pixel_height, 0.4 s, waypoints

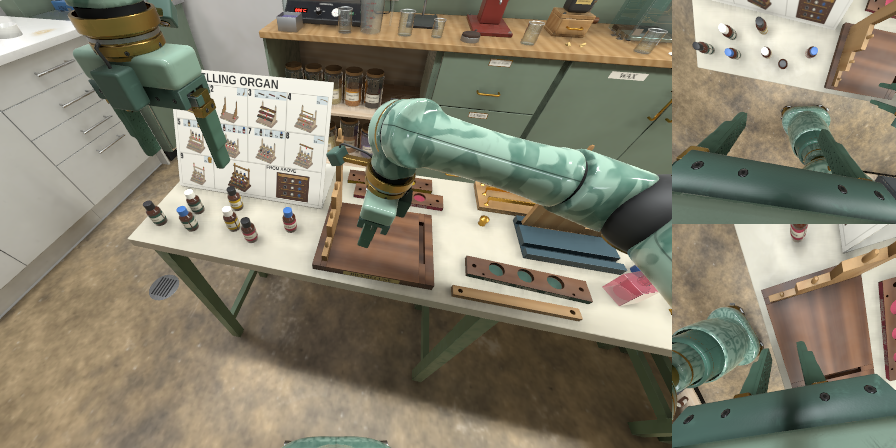R 57 386 306, -14 99 4, 26 -1 97, 36. L -204 211 306, 0 100 0, 97 0 -26, 99. Base. Head 0 50. Camera 520, 0 77 64, 100 0 0

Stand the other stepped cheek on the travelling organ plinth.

R366230135500501500500 L183150309500499500500 B514457503
